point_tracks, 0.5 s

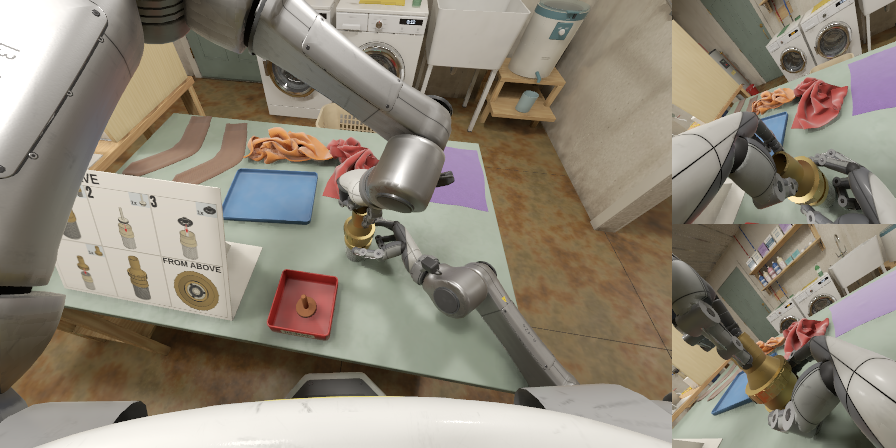R 57 33 617, -92 0 38, 23 -78 58, 56, tips 13 18 134, 25 90 139, 8 92 135, -11 46 61. L 52 -20 555, 0 59 81, 45 72 -53, 16, tips 15 -28 134, 17 -72 135, 7 -48 67, -11 -47 60. Camera 593, 0 -59 -80
0: (412.0, 238.1, 0.571)
1: (356.1, 250.9, 0.595)
2: (362.0, 224.5, 0.639)
3: (0.013, 0.018, 0.134)
4: (0.025, 0.090, 0.139)
5: (0.008, 0.092, 0.135)
6: (-0.011, 0.046, 0.061)
10: (364.8, 170.6, 0.458)
11: (364.1, 219.4, 0.545)
12: (355.5, 207.5, 0.564)
13: (0.015, -0.028, 0.134)
14: (0.017, -0.072, 0.135)
15: (0.007, -0.048, 0.067)
16: (-0.011, -0.047, 0.060)

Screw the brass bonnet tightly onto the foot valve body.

0: (412.3, 238.0, 0.570)
1: (356.9, 248.1, 0.598)
2: (361.6, 226.8, 0.634)
3: (0.012, 0.062, 0.119)
4: (0.024, 0.080, 0.139)
5: (0.007, 0.061, 0.126)
10: (365.4, 170.7, 0.458)
11: (357.2, 216.6, 0.550)
12: (363.4, 210.7, 0.559)
13: (0.020, -0.071, 0.114)
14: (0.025, -0.027, 0.111)
